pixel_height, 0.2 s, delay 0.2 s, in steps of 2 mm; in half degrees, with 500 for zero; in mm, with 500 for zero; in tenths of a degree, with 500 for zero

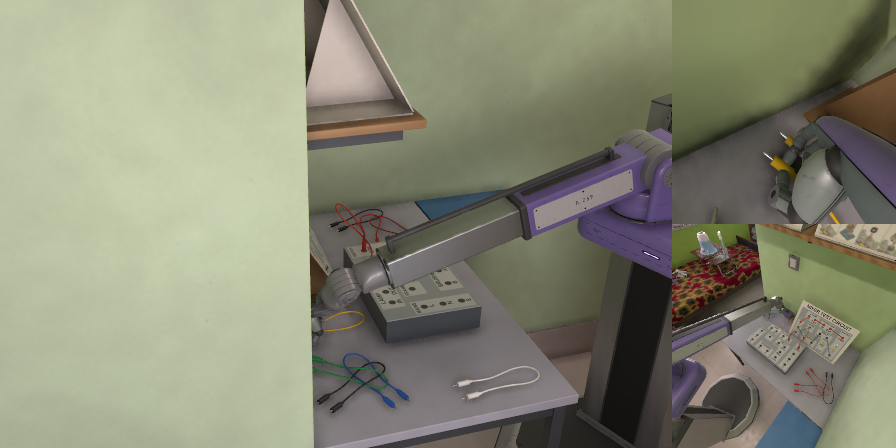R -78 1133 1523, -6 99 -9, -61 4 79, 0, tips 18 37 103, 19 58 103, 7 32 74, -8 28 67, -17 30 58. Base. Camera 1928, 0 47 88, 100 0 0

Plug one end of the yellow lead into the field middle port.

R305337401500500500500t501516491i503484490m500500498r500501497l501500501 B500500500
